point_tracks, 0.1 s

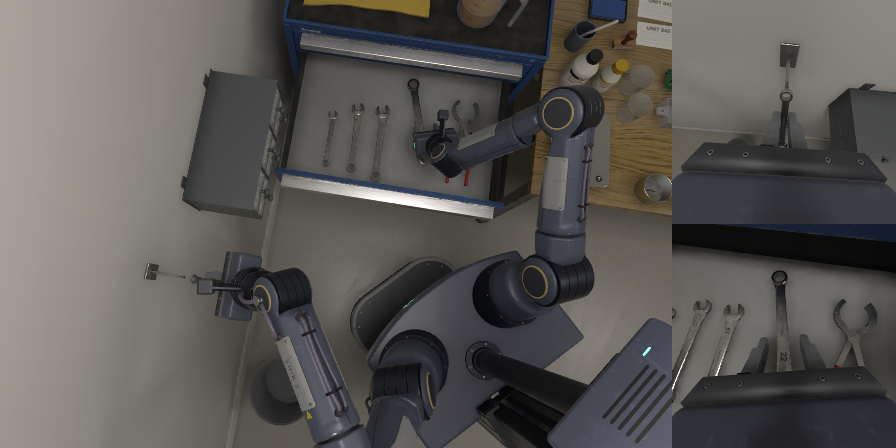R 255 -269 1342, -8 -51 86, 99 -13 1, 44. L -231 107 878, -67 1 74, 15 -98 15, 10. Camera 1352, -1 -15 -99
0: (436.2, 143.5, 1.239)
1: (413.9, 129.5, 1.341)
2: (436.3, 126.5, 1.342)
10: (245.3, 286.4, 0.789)
11: (212.2, 272.6, 0.880)
12: (209.1, 288.9, 0.876)

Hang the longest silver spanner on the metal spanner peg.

0: (436.2, 143.5, 1.239)
1: (413.8, 129.5, 1.341)
2: (436.3, 126.5, 1.342)
10: (243.0, 285.8, 0.793)
11: (210.4, 275.0, 0.884)
12: (208.3, 285.6, 0.881)
